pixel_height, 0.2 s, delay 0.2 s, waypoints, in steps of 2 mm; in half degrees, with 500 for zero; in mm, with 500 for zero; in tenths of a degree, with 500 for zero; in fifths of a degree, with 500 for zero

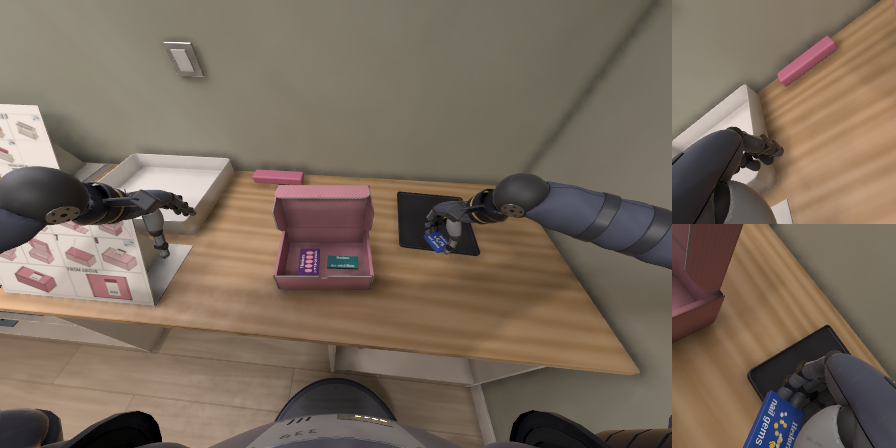R 259 453 348, 0 99 -14, -29 13 95, 55, tips 16 10 124, 21 79 125, 4 80 125, -13 78 122, -28 75 109. L -353 384 319, -1 100 0, 0 0 -100, 96, tips 15 12 123, 21 -106 124, 4 -106 125, -13 -107 121, -28 -105 102. Base. Head 0 49. Camera 1375, 0 75 66, 100 0 0

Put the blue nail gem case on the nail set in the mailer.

R419249462495512499485t501518498i500490499m500494499r501498500l500500500 L177230495t500500500i500500500m500499499r500500500l500500500 B500500500
